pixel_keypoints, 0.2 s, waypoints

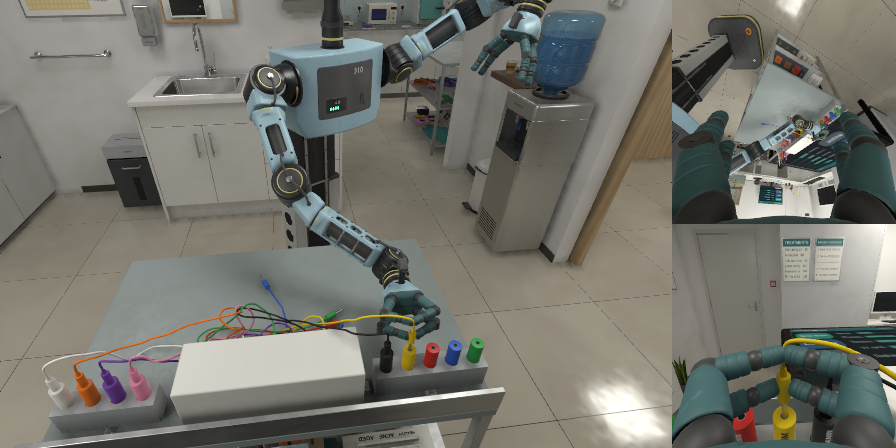R 145 206 692, 8 50 -86, -100 6 -6, 0, tips 19 -5 107, 19 5 108, -19 10 107, -19 -11 107. L 410 -374 930, -33 88 33, 57 46 -67, 112, tips 19 66 131, 19 -66 131, -19 -66 131, -19 66 131. Base. Camera 734, -1 -82 -57

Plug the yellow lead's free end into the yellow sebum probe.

R562603502582666502572667502t500515485i500479475m500479478r500522477 L687197500 B500500500
